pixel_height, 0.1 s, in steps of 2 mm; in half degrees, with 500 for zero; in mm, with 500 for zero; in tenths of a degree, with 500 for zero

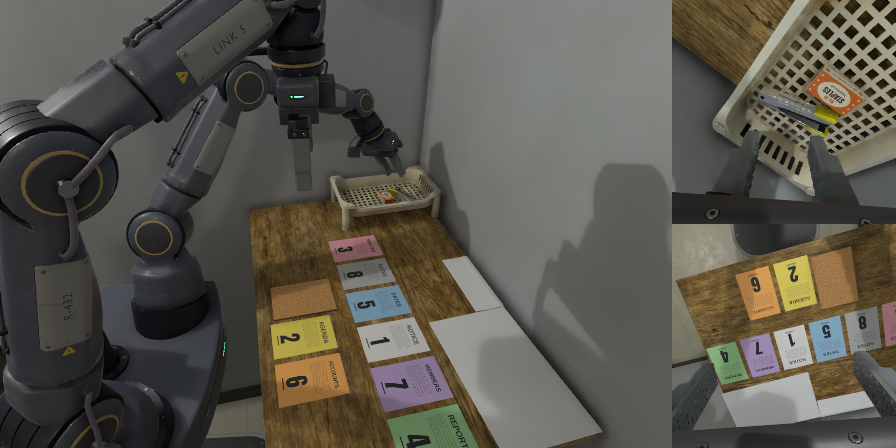R -50 248 519, 0 100 0, -4 0 100, 110. L 147 517 1004, 48 87 9, -64 28 71, 39. Base. Camera 1572, -1 57 82, 100 3 0

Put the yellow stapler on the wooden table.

R304160662500500500500 L398174519506515518540
